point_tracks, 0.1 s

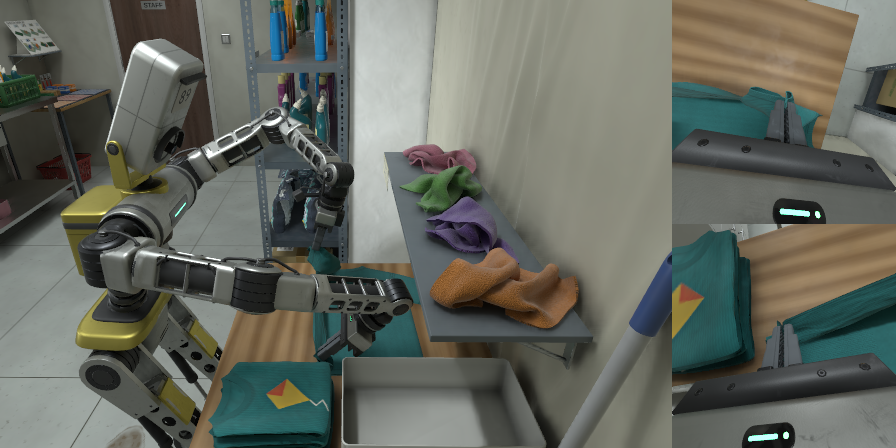R -25 281 983, -70 63 33, 2 -44 90, 3. L -52 55 1196, -28 85 45, 7 -45 89, 3. Base. Camera 1559, -1 -89 -45
0: (362.8, 320.5, 0.943)
1: (323.3, 354.9, 0.972)
2: (323.7, 347.4, 0.993)
10: (328.1, 204.7, 1.142)
11: (316.1, 241.5, 1.206)
12: (315.2, 245.7, 1.185)
base: (0.000, 0.000, 0.000)

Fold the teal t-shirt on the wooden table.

0: (362.9, 320.6, 0.943)
1: (323.3, 354.9, 0.972)
2: (323.8, 347.7, 0.992)
10: (317.2, 203.1, 1.143)
11: (307.4, 241.1, 1.204)
12: (306.9, 244.8, 1.186)
